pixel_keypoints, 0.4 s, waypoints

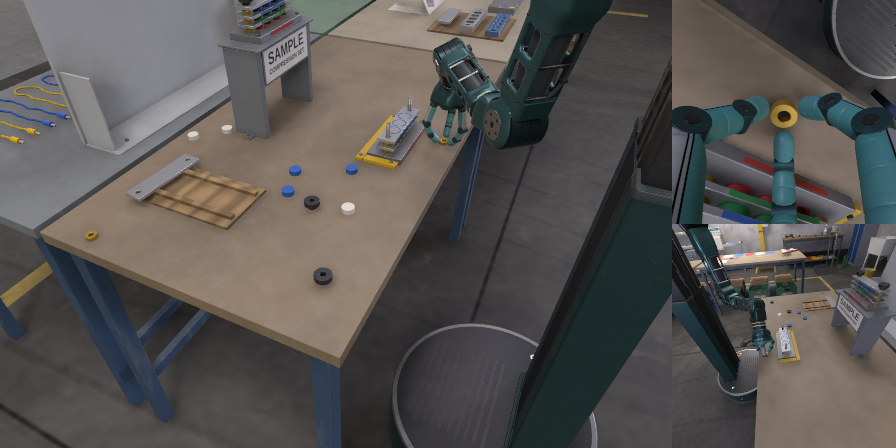R 280 -226 1215, 2 76 65, -40 60 -69, 28, tips 0 -22 152, 19 11 153, -19 11 153. Base. Camera 1442, -2 -76 -65

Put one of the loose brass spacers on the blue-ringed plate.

R613307503608367497606375510t500508500i492495500m506496500
